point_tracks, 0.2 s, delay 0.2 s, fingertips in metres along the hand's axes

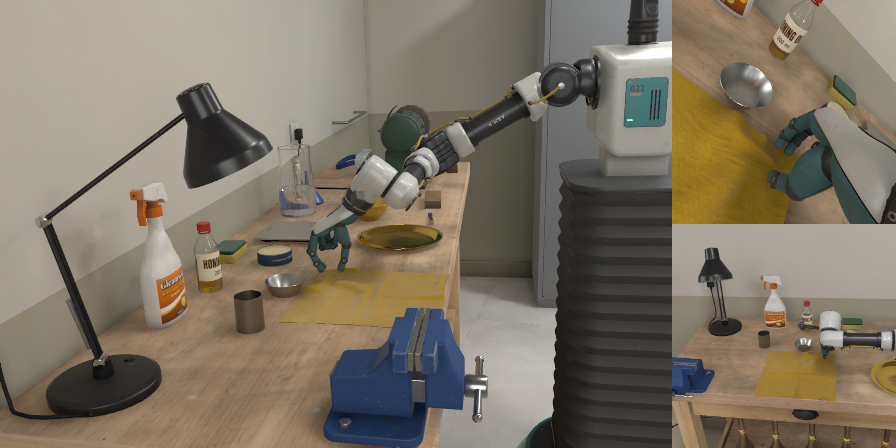R -11 90 1401, 6 96 26, -97 0 24, 27, tips 16 25 124, 24 68 125, 6 68 125, -10 40 66, -22 39 60. Camera 1362, -6 -96 -26
0: (326.7, 211.2, 1.371)
1: (340.6, 264.3, 1.396)
2: (319.7, 263.9, 1.407)
3 thumb: (0.016, 0.025, 0.124)
4 index: (0.024, 0.068, 0.125)
5 middle: (0.006, 0.068, 0.125)
6 ring: (-0.010, 0.040, 0.066)
7 little: (-0.022, 0.039, 0.060)

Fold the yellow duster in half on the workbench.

0: (328.2, 216.8, 1.373)
1: (340.2, 269.7, 1.400)
2: (320.1, 268.7, 1.410)
3 thumb: (0.015, 0.026, 0.124)
4 index: (0.023, 0.067, 0.125)
5 middle: (0.006, 0.067, 0.125)
7 little: (-0.021, 0.039, 0.060)
